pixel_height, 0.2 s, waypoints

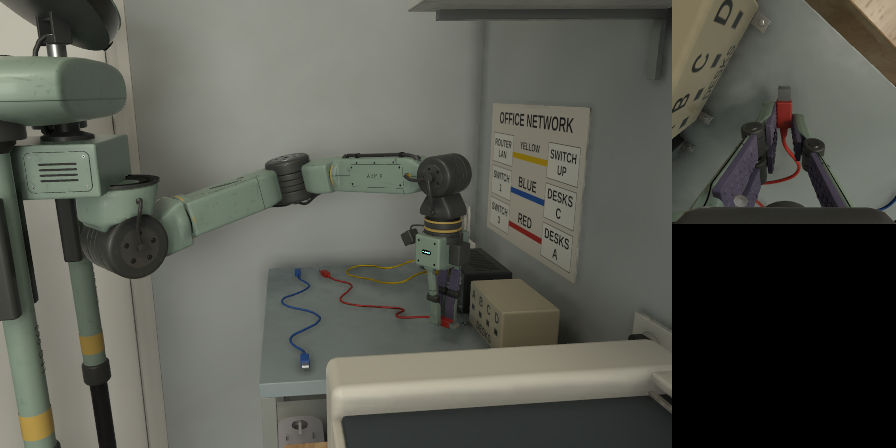R 178 382 900, 0 100 0, -75 0 -66, 14. Base. Camera 441, 0 23 97, 100 2 0

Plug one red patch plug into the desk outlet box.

R438304065500480500486 B500500500
